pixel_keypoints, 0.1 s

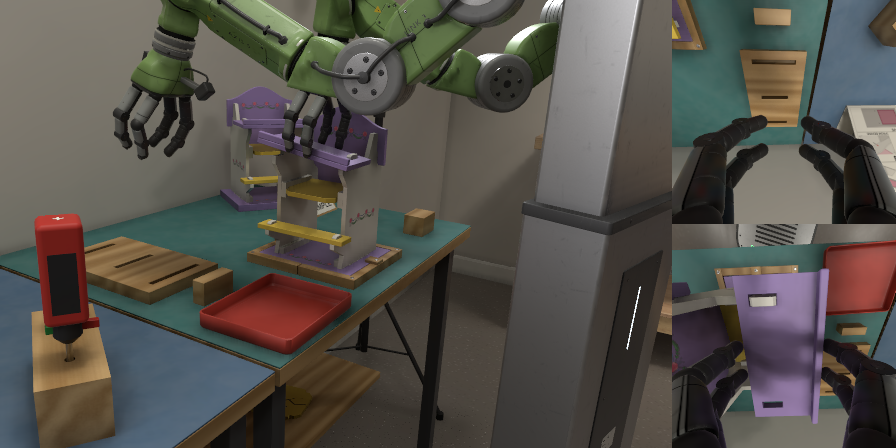R -37 -142 1023, -18 92 36, -51 22 -83, 86, tips 18 -53 146, 18 49 146, -18 50 146, -18 -52 146. L -297 -127 923, -35 86 38, -50 17 -85, 36, tips 18 26 147, 18 -26 146, -18 -26 146, -18 26 147. Base. Camera 1179, 5 -96 -29

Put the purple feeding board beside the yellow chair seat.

R508251482510353483476358476t500499500i500501500m500501500r500499500 L331272499302382502326379497t500500500i500500500m500500500r500500500 B500500500
